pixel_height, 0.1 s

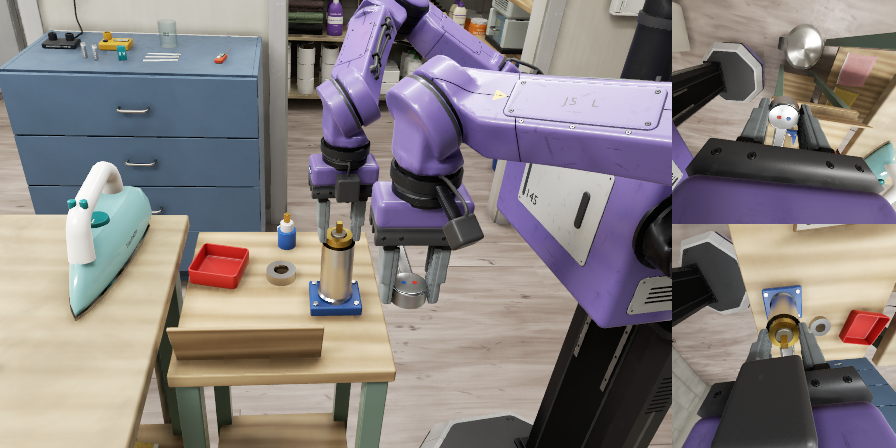R 29 481 730, -1 100 1, -99 -1 -17, 41. L 101 394 489, 0 100 0, -100 0 -8, 41. Base. Camera 623, 3 54 84, 100 -5 0

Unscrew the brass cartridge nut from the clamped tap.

R338231142499419498490 L408287230500500500490 B500500500
